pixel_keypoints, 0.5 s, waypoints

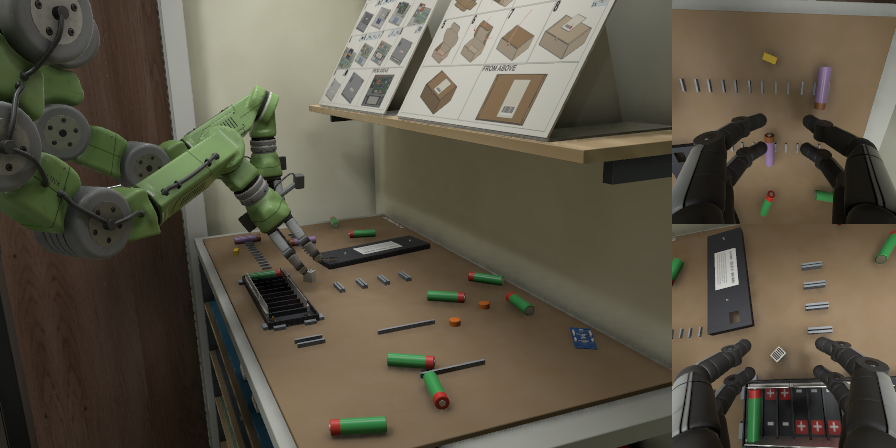R -63 56 1181, 54 71 44, 30 33 -90, 71, tips 18 -44 147, 18 43 147, -18 43 147, -18 -43 147. L -157 -21 1445, 5 97 25, -32 -22 92, 40, tips 18 28 147, 18 -27 147, -18 -27 147, -18 28 147. Base. Camera 1279, -5 -97 -25

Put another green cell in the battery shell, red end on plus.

R520486432559537430575563416t500499500i500502500m500502500r500498500 L429410500430481502436490498t500500500i500499500m500499500r500500500 B500500500
